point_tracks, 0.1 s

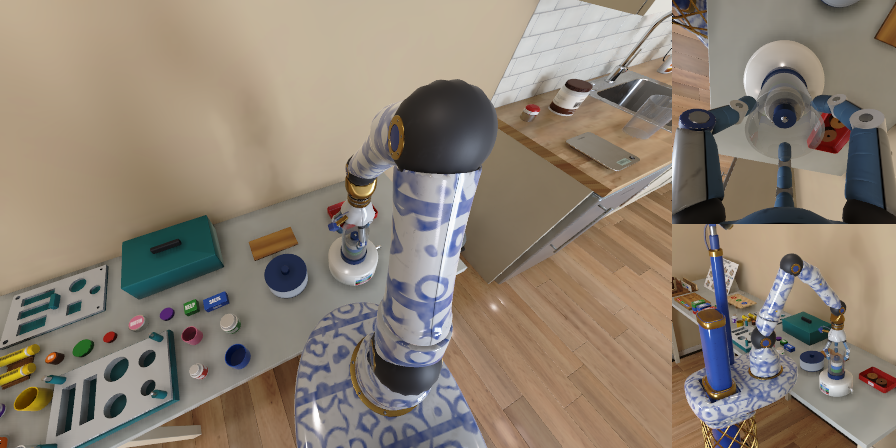R 58 29 772, 0 60 80, -22 -78 59, 74, tips 0 -43 146, 39 22 146, -40 24 147. Base. Head -17 53. Camera 829, 0 -61 -80
0: (357.1, 206.4, 0.676)
1: (358.6, 245.4, 0.744)
2: (350.3, 220.4, 0.799)
3: (0.000, -0.043, 0.146)
4: (0.039, 0.022, 0.146)
5: (-0.040, 0.024, 0.147)
base: (0.000, 0.000, 0.000)
head: (-0.292, 0.920)

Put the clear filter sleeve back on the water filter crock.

0: (356.6, 206.2, 0.677)
1: (351.4, 243.0, 0.750)
2: (356.4, 222.1, 0.796)
3: (0.000, -0.024, 0.142)
4: (0.011, 0.009, 0.137)
5: (-0.014, 0.008, 0.139)
